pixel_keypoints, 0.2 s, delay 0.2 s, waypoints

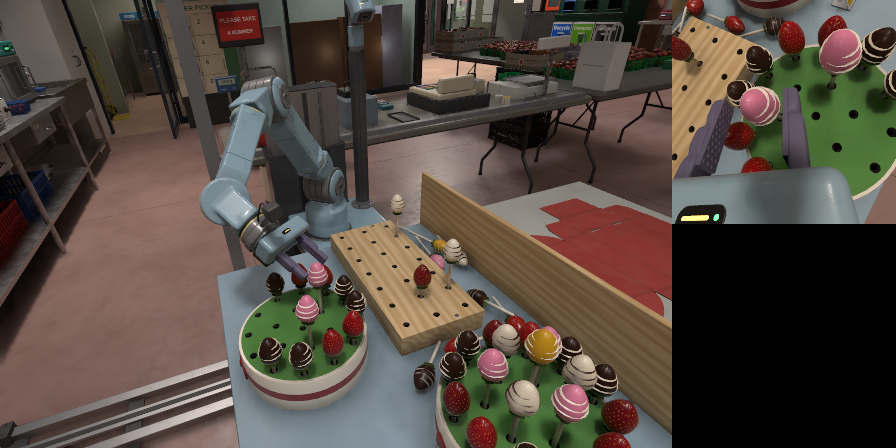R -57 82 635, 75 63 -19, -55 44 -71, 47. Base. Camera 556, -7 -87 -50

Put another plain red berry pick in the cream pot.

R417481491478533488455561493 B500500500
